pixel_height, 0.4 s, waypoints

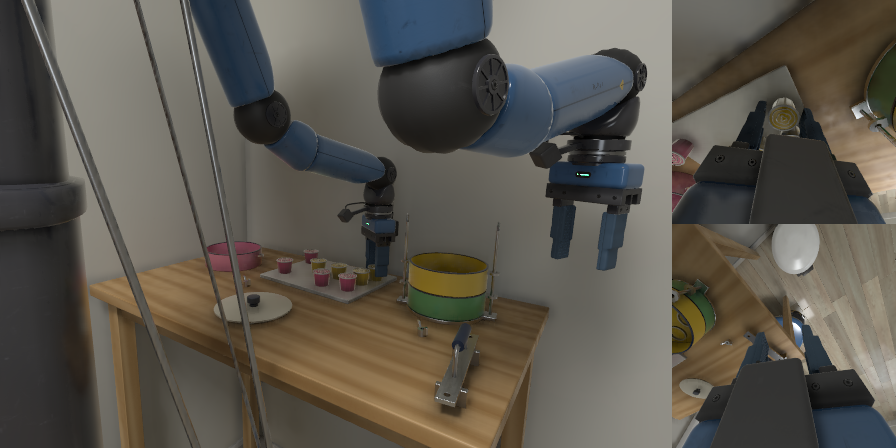R 335 135 524, 0 100 0, 51 0 -86, 50. L 101 278 917, 0 100 0, 27 0 -96, 49. Base. Camera 317, 0 19 98, 100 -2 0

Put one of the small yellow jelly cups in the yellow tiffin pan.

R582254182 L375267039500500500494 B500500500
